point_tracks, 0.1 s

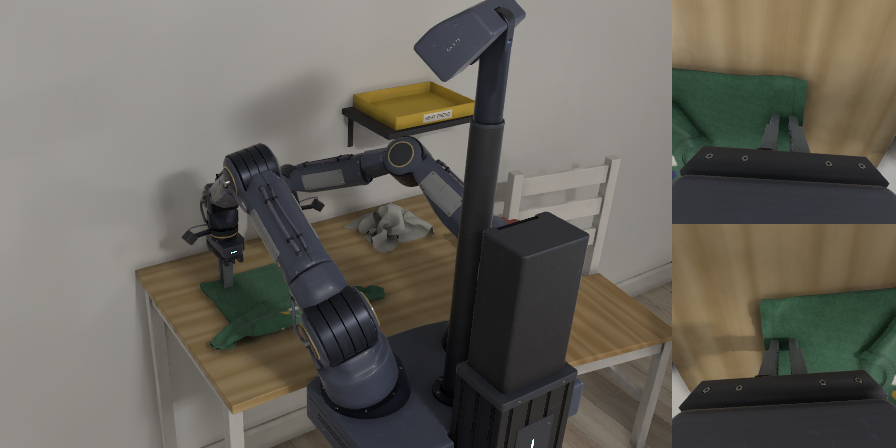R -124 98 1888, -1 89 46, 52 40 -75, 14. L -264 135 1812, -2 88 47, -52 -41 75, 13. Base. Camera 985, 2 -88 -47
0: (284.8, 219.4, 1.833)
1: (282.4, 259.0, 1.901)
2: (288.7, 264.9, 1.876)
10: (222.8, 235.5, 1.756)
11: (222.6, 276.0, 1.825)
12: (228.2, 282.5, 1.799)
base: (0.000, 0.000, 0.000)

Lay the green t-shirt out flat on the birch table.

0: (282.5, 217.7, 1.843)
1: (280.2, 257.1, 1.912)
2: (286.5, 263.0, 1.886)
10: (220.7, 233.9, 1.767)
11: (220.6, 274.2, 1.836)
12: (226.2, 280.6, 1.810)
